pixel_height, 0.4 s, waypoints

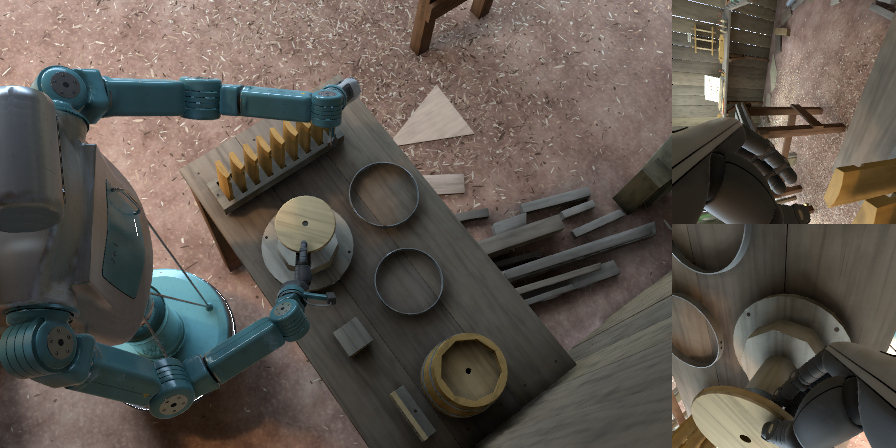R -48 1517 508, 4 0 100, 0 100 0, 5, tips 15 35 124, 22 54 125, 4 55 125. L 17 1469 893, -40 79 47, -82 -7 -57, 22, tips 15 -28 124, 21 -65 125, 4 -65 125. Base. Camera 1683, 2 94 35, 100 -2 0

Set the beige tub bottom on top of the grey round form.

R304250150502501504495t503522491i498487494m500493497 L331093214t500500500i500500500m500500500
